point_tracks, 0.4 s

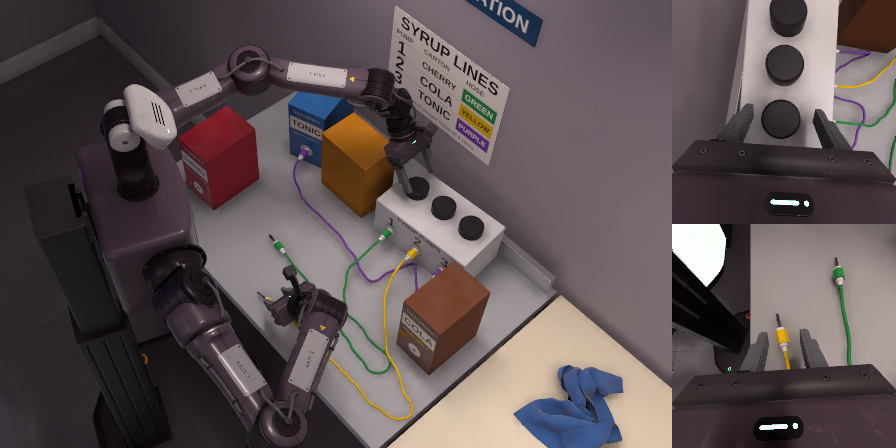R -139 174 1895, -48 -6 88, 77 -51 39, 40. L 202 -111 1952, 33 79 51, -70 57 -43, 78. Base. Camera 1704, 2 -58 -81
0: (298.5, 304.3, 1.790)
1: (265.7, 303.9, 1.883)
2: (286.2, 289.8, 1.906)
10: (404.1, 135.1, 1.891)
11: (405.0, 188.2, 1.931)
12: (431.3, 166.3, 1.974)
base: (0.000, 0.000, 0.000)

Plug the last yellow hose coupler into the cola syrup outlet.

0: (297.1, 301.6, 1.801)
1: (262.9, 303.9, 1.890)
2: (281.9, 288.6, 1.916)
10: (404.1, 135.0, 1.891)
11: (405.1, 188.1, 1.931)
12: (431.4, 166.2, 1.973)
